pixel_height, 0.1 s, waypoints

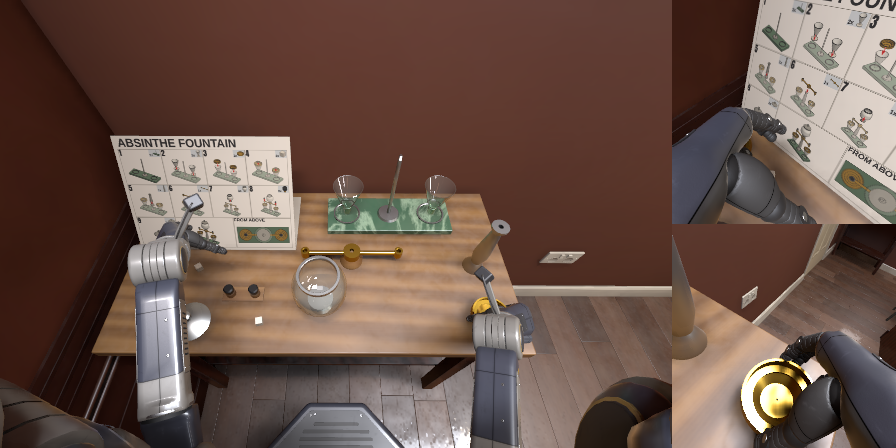R 361 709 254, -6 94 34, 99 0 17, 82, tips 15 -2 125, 24 95 125, 6 95 125, -9 40 59, -21 40 54. L -300 592 384, 28 86 42, 86 -3 -51, 96, tips 15 9 124, 24 -102 125, 6 -102 125, -10 -40 66, -21 -40 59. Base. Head 0 54. Camera 734, 0 81 59, 100 0 0

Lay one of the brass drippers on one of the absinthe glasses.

R491314026499500500486t500511501i499493501m500494500r499501497l500501497 L164253111491489506499t500500500i500501501m500500501r500500500l499500500 B500500500 E501500
